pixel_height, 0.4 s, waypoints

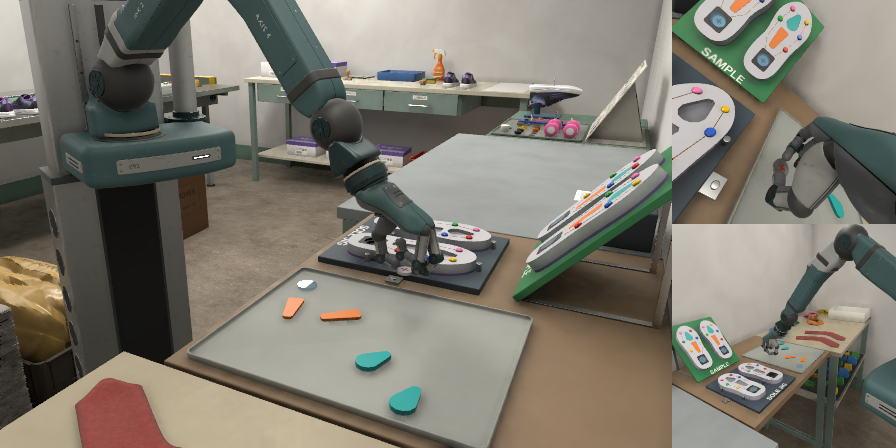R 102 342 739, 0 100 0, 81 0 -59, 9, tips 17 29 107, 18 63 108, 7 43 68. Camera 388, 0 34 94, 100 0 0

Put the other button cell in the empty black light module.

R385247046500486500491t500502499i501496498m500500500
